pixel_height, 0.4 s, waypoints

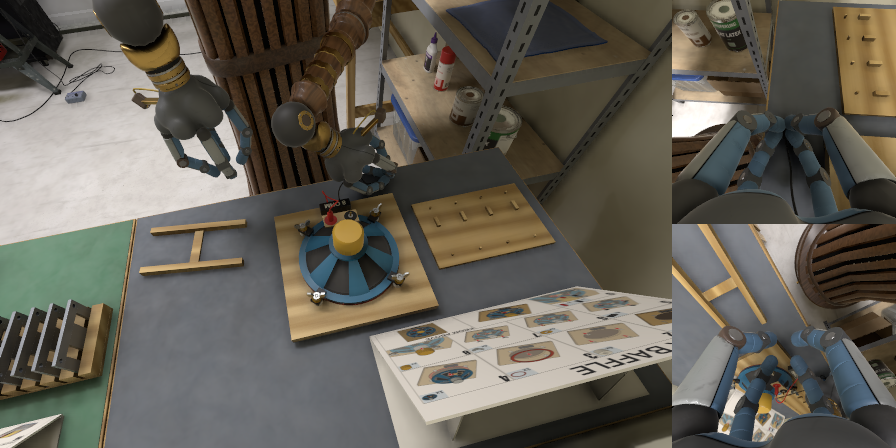R -243 474 474, 17 99 -5, 88 -13 45, 36, tips 0 -28 179, 28 0 179, 0 28 179, -27 0 179. L 95 600 549, 68 71 19, 68 -50 -54, 9, tips 0 14 175, 10 0 174, 2 -15 176, -13 3 175. Base. Camera 621, -3 83 56, 100 4 0

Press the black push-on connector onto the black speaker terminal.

R226162147t500500500i500500500m500500500r500500500 L384173021500500500498t500499501i500500501m498504499r501497500 B500500500
